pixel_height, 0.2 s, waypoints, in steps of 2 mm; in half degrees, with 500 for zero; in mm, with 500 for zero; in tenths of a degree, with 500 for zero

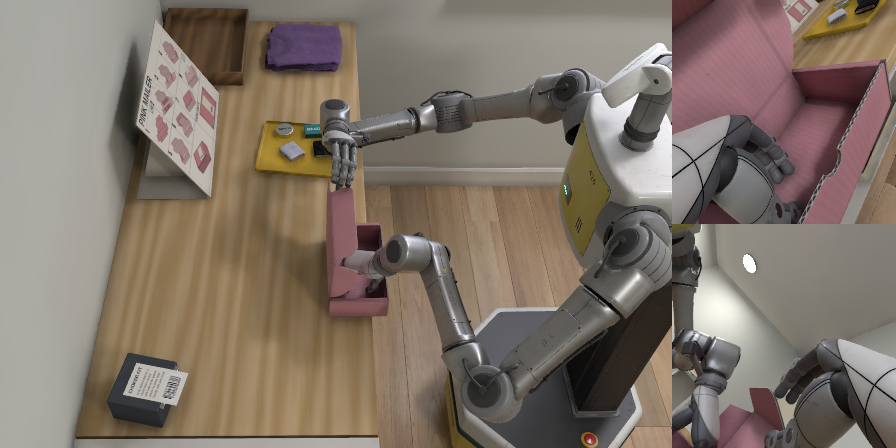R 54 1305 1234, -9 45 -89, 19 -87 -45, 38, tips 14 23 134, 24 75 135, 6 78 136, -11 79 131. L 101 1493 1081, 1 100 0, 89 -1 -45, 29, tips 15 -28 134, 25 -74 135, 7 -73 135, -12 -74 131. Base. Camera 2292, 2 76 65, 100 -3 0

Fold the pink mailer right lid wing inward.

R341178492500500481501t500500500i501503501m500500500r500500500 L359285396499500499503t500500500i500494501m500499500r500500500 B500500500
